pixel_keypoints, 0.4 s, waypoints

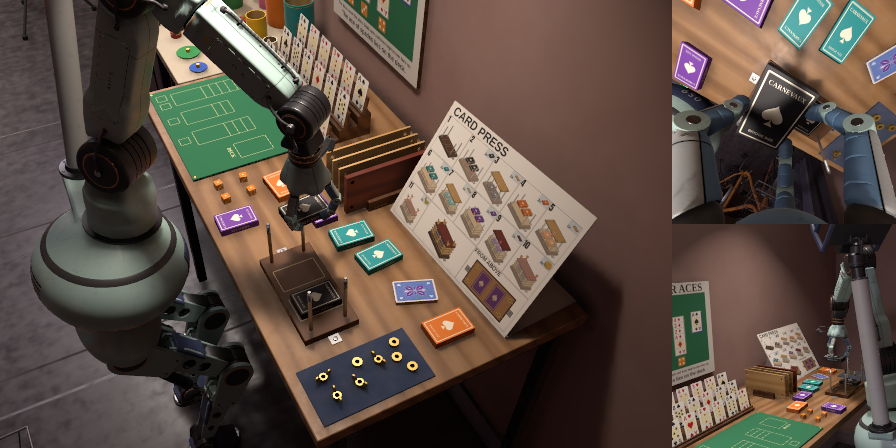R -58 -22 1297, -1 66 75, 50 66 -56, 62, tips 0 -51 147, 28 18 145, -28 19 146. Base. Camera 1079, 0 -71 -71

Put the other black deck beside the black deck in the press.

R461476517455520513469554518t500512498i497492498m504492498 B500500500
